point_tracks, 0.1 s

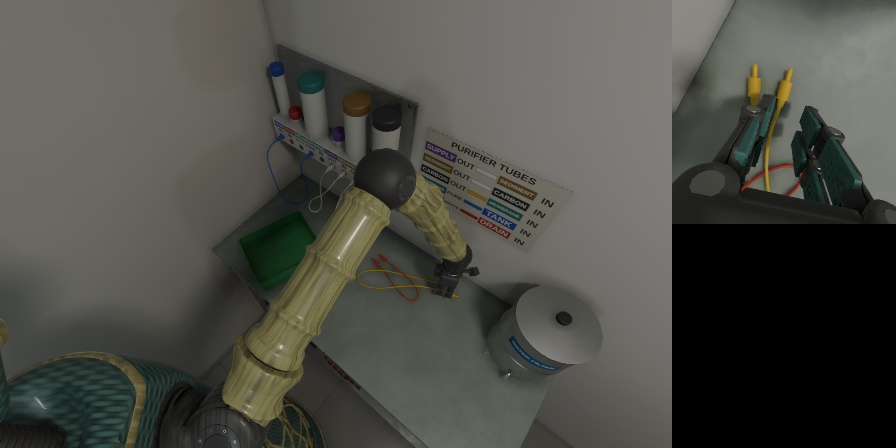R 384 225 1168, 12 58 81, -35 78 -51, 30. Base. Camera 1174, -7 -56 -82
0: (449.7, 271.1, 1.071)
1: (445.6, 280.7, 1.181)
2: (442.9, 293.3, 1.155)
base: (0.000, 0.000, 0.000)

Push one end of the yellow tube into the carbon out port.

0: (448.9, 273.8, 1.090)
1: (444.9, 282.9, 1.200)
2: (442.3, 295.3, 1.175)
